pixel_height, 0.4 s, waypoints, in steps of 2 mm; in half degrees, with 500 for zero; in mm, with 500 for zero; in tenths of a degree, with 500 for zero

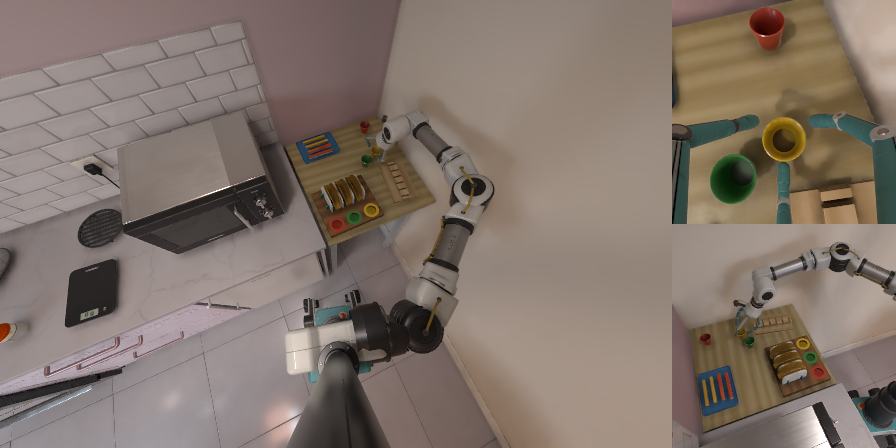R 198 877 763, -6 88 47, 92 23 -32, 65, tips 0 -39 200, 34 19 200, -34 19 199. Base. Camera 1814, 0 92 38, 100 0 0

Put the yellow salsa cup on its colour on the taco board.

R375150459500500500501t500501500i499500500m500500500 B500500500
